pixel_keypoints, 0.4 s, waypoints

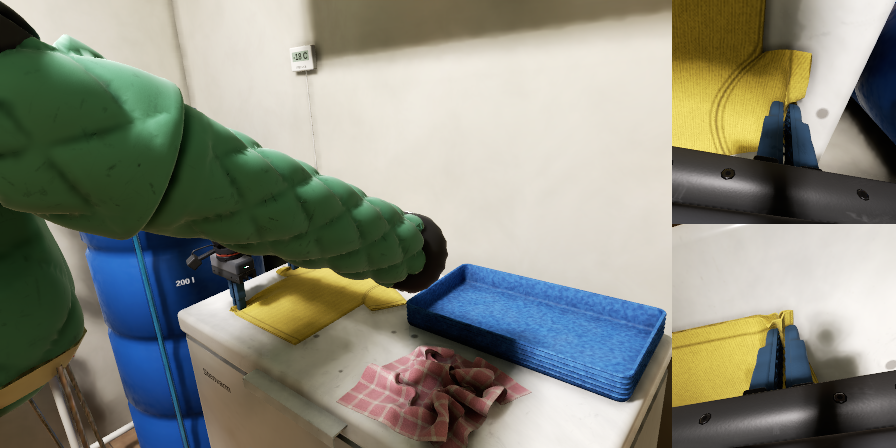R -226 186 1083, 10 95 31, -72 -15 68, 5. L -118 111 1278, 9 95 31, -71 -15 68, 4. Base. Camera 504, -10 -95 -31

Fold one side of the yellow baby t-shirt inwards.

R396546499407620497400615501 L451494498453554500460557496 B500500500
